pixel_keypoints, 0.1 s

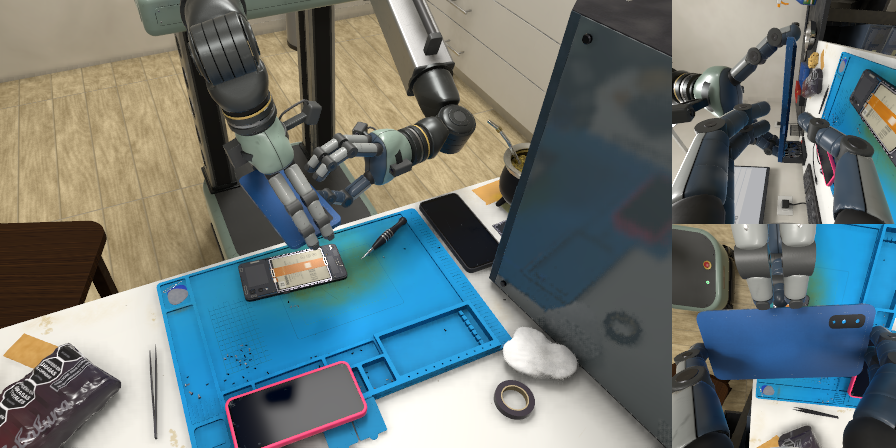R -68 -33 750, 20 62 76, 54 58 -61, 126, tips 0 -89 137, 12 92 135, -12 92 135. L -22 -59 767, -84 37 -38, 0 71 70, 30, tips 0 24 145, 12 -23 146, -12 -23 147. Camera 660, 0 -71 -71

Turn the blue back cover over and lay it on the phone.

R425371506431422506473516503t500505503i500498501m500496502 L566379510500439512500395509t500500500i500500500m500500500
